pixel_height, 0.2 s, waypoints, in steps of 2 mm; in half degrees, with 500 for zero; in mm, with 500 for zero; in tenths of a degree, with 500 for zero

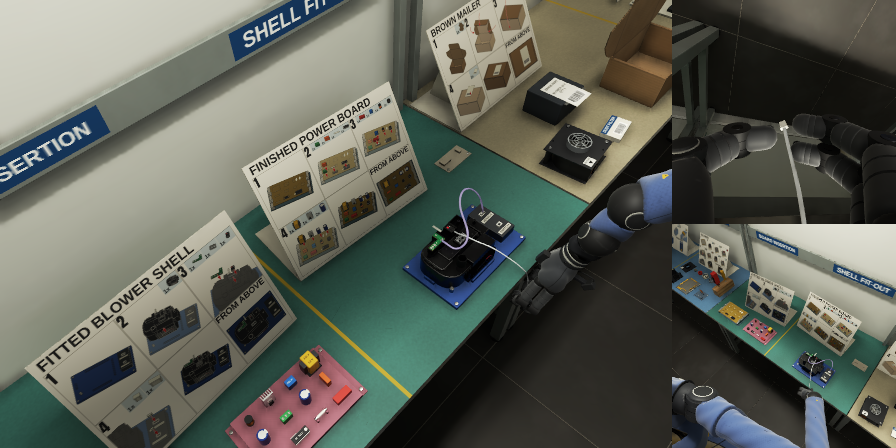R 373 1099 645, -37 93 7, -49 -13 -86, 13, tips 0 -18 159, 15 17 160, -15 17 160. Base. Camera 1804, -6 78 63, 100 7 0

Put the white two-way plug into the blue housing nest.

R521293352500500500490t500506500i500495500m500495500 B500500500
